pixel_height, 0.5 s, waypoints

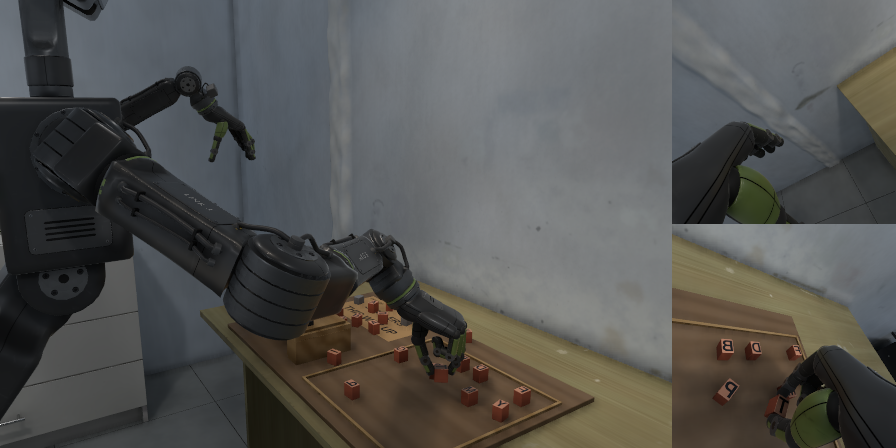R 165 403 786, 5 100 1, 99 -5 -13, 7, tips 15 30 124, 16 63 125, 6 43 69, -10 40 61, -21 40 55. L -282 108 1430, -1 100 0, -81 -1 -59, 96, tips 15 12 123, 21 -106 124, 4 -106 125, -13 -107 122, -28 -104 102. Base. Camera 462, 0 20 98, 100 1 0

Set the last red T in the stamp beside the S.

R393328096500475506493t501509498i501491497m500500495r500501495l500501497 L231156354500500500500 B500500500
